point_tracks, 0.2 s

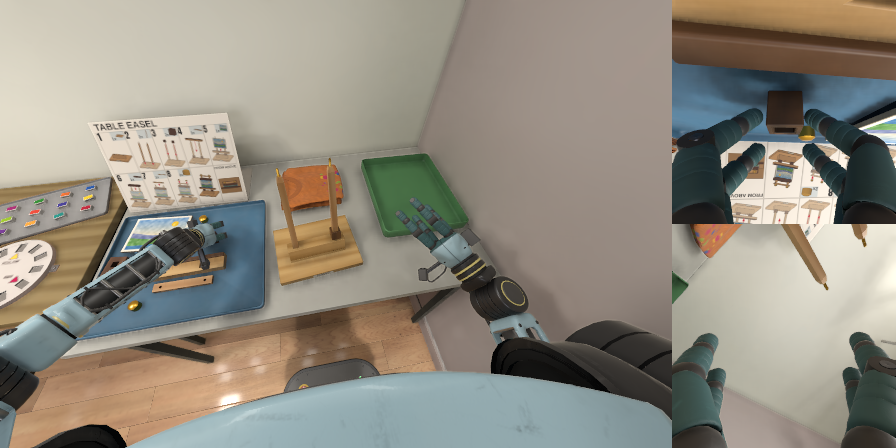R 179 -26 499, -55 -75 38, -54 -3 -84, 112, tips 19 -66 131, 19 66 131, -19 66 131, -19 -66 131. L -406 25 724, -20 -12 97, -96 24 -17, 36, tips 19 26 131, 19 -26 131, -19 -26 131, -19 26 132. Base. Camera 637, 0 -59 -81
0: (455.7, 254.5, 0.454)
1: (421.7, 213.4, 0.555)
2: (407.5, 208.9, 0.444)
3: (0.019, -0.066, 0.131)
4: (0.019, 0.066, 0.131)
5: (-0.019, 0.066, 0.131)
6: (-0.019, -0.066, 0.131)
10: (194.3, 237.4, 0.607)
11: (200.2, 232.9, 0.719)
12: (218.4, 228.6, 0.728)
13: (0.019, 0.026, 0.131)
14: (0.019, -0.026, 0.131)
15: (-0.019, -0.026, 0.131)
16: (-0.019, 0.026, 0.132)
base: (0.000, 0.000, 0.000)

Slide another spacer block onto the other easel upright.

0: (455.7, 254.6, 0.454)
1: (421.7, 213.5, 0.555)
2: (407.5, 208.9, 0.444)
10: (194.2, 237.4, 0.607)
11: (201.7, 232.5, 0.720)
12: (216.8, 229.0, 0.728)
13: (0.019, 0.023, 0.131)
14: (0.019, -0.022, 0.131)
15: (-0.019, -0.022, 0.131)
16: (-0.019, 0.022, 0.132)
